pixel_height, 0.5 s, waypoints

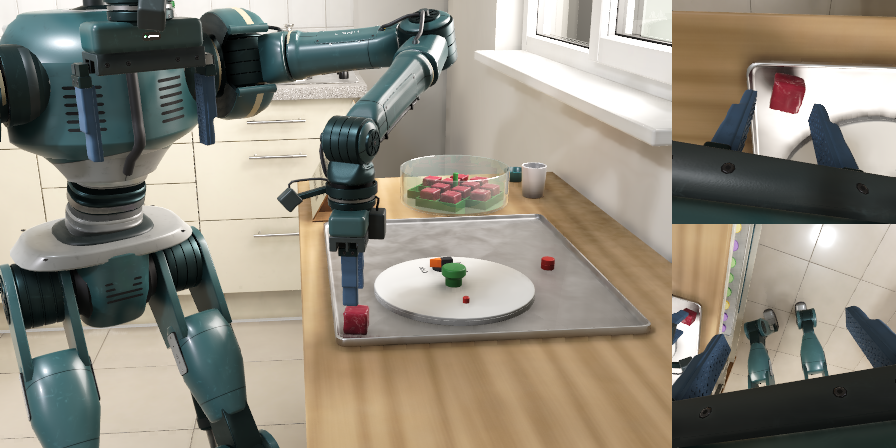R -193 165 790, 0 100 0, -83 0 -56, 110. L 14 422 996, 0 100 0, 15 0 99, 51. Base. Camera 492, -1 31 95, 100 2 0

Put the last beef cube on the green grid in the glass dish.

R152140327 L356307038500499500500 B500500500
